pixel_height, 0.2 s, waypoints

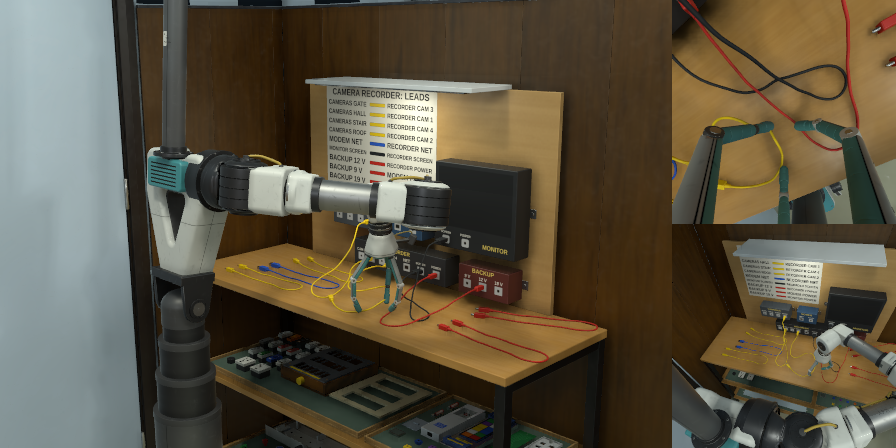R 115 695 2071, 5 99 15, -31 16 -94, 63, tips 0 -24 199, 21 12 200, -56 32 200. Base. Camera 717, 0 23 97, 100 1 0

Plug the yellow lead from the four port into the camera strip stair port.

R382301023489542506499t500500500i500500500m500500500 B500500500
